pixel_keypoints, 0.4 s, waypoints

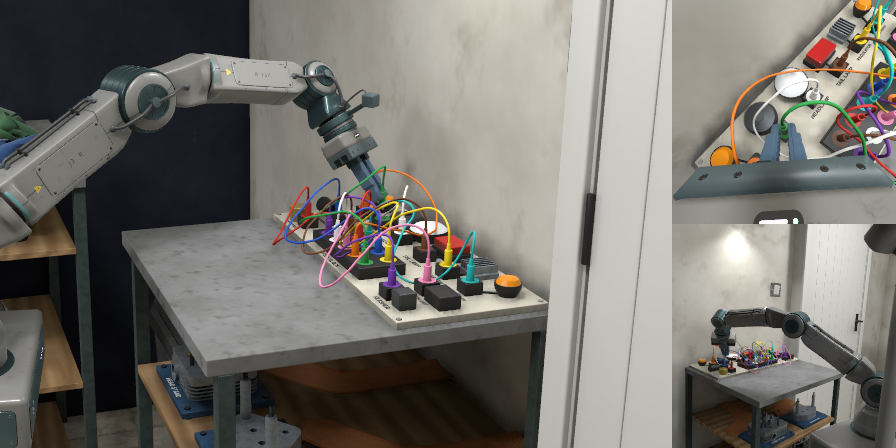R 74 -53 1974, 52 86 0, -42 25 -87, 10. Base. Camera 606, 2 -96 -29

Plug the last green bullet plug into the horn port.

R505370500543454498538458503 B500500500
